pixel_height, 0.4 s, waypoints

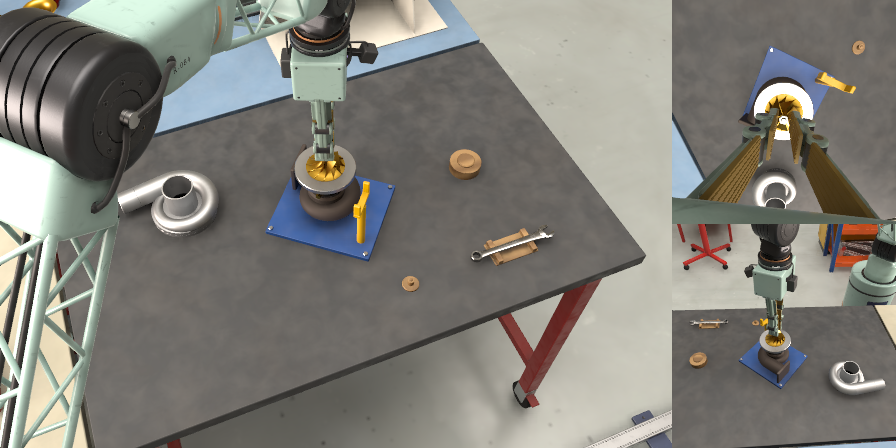R -36 929 817, 0 100 0, -4 0 -100, 20. Base. Camera 1123, -1 82 57, 100 2 0

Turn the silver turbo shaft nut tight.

R324143194500462500480 B500500500
